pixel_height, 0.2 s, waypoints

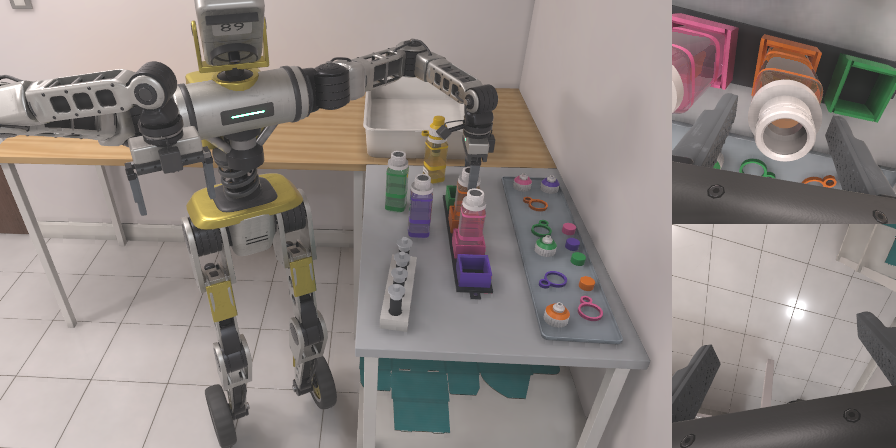R -289 538 839, 0 100 0, 91 0 41, 110. L 327 742 1238, 0 100 0, 7 0 100, 72. Base. Camera 903, -1 58 81, 100 2 0

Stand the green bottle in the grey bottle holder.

R176198365 L456153215501504511500 B500500500
